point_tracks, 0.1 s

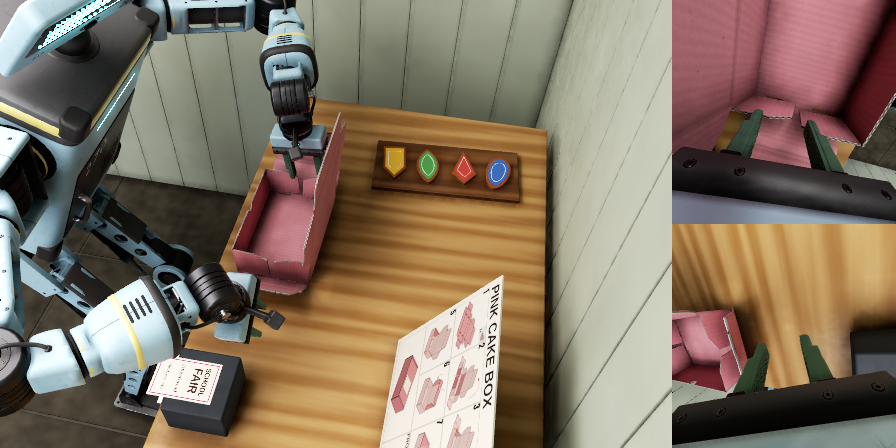R -144 174 1193, 22 33 92, -15 94 -30, 40. L -66 -113 1449, 12 66 74, -97 -8 23, 52. Base. Camera 1118, -1 -64 -77
0: (231.9, 304.1, 1.083)
1: (259.0, 302.3, 1.202)
2: (253.0, 334.5, 1.184)
10: (296.6, 130.3, 1.360)
11: (289.8, 170.9, 1.457)
12: (321.1, 172.9, 1.440)
base: (0.000, 0.000, 0.000)

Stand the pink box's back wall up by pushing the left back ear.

0: (232.5, 303.7, 1.082)
1: (259.5, 302.0, 1.201)
2: (253.5, 334.3, 1.183)
10: (297.2, 135.2, 1.371)
11: (288.6, 174.4, 1.469)
12: (320.9, 177.2, 1.454)
